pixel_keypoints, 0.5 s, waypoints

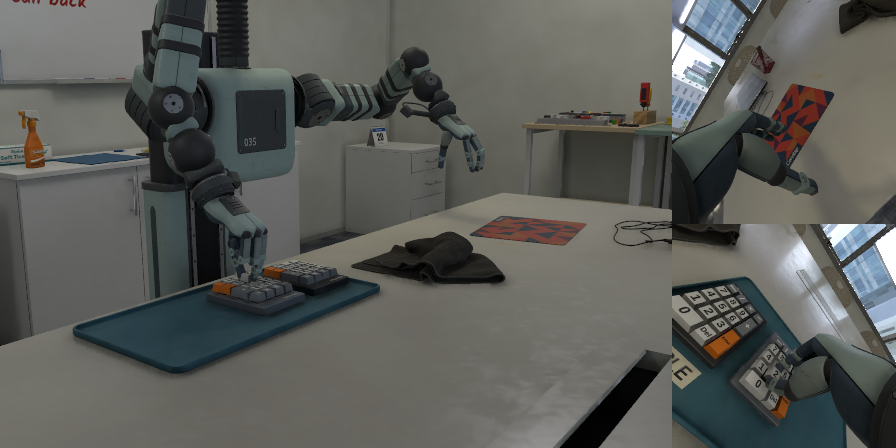R -132 72 1075, 1 98 21, 80 12 -59, 4, tips 13 26 104, 13 50 106, 6 37 56, -9 35 50. L 278 -134 1636, 1 98 20, -73 -13 67, 77, tips 12 6 104, 17 -82 106, 4 -85 105, -11 -85 102. Base. Camera 334, -1 -98 -20

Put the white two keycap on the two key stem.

R408454500404569502418573499t500499500i500502500m500500501r500500500 L621332500601409501639414498t500500500i500497499m500500500r499500500 B500499500
